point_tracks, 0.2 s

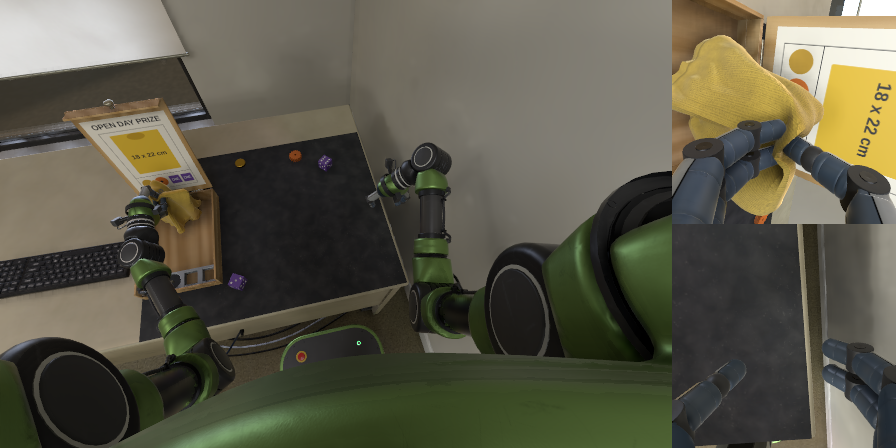R 155 -70 899, -4 31 95, 98 -19 10, 62, tips 0 -40 145, 12 39 147, -12 39 147. L -544 -79 867, -23 -43 87, -17 -86 -47, 0, tips 0 6 142, 12 -7 144, -12 -7 144. Base. Head -12 64. Camera 938, 0 -44 -90
0: (392.8, 184.1, 0.785)
1: (371.7, 203.1, 0.895)
2: (396.5, 198.4, 0.903)
3: (0.000, -0.040, 0.145)
4: (0.012, 0.039, 0.147)
5: (-0.012, 0.039, 0.147)
10: (142.4, 212.8, 0.762)
11: (155.1, 194.0, 0.862)
12: (158.2, 200.0, 0.872)
13: (0.000, 0.006, 0.142)
14: (0.012, -0.007, 0.144)
15: (-0.012, -0.007, 0.144)
base: (0.000, 0.000, 0.000)
head: (-0.213, 1.115)

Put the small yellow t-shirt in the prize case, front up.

0: (392.8, 184.1, 0.785)
1: (371.6, 203.1, 0.895)
2: (396.5, 198.4, 0.903)
3: (0.000, -0.040, 0.146)
10: (142.8, 220.2, 0.762)
11: (155.9, 200.2, 0.862)
12: (158.9, 206.0, 0.871)
13: (0.000, -0.008, 0.134)
14: (0.012, 0.004, 0.139)
15: (-0.012, 0.004, 0.139)
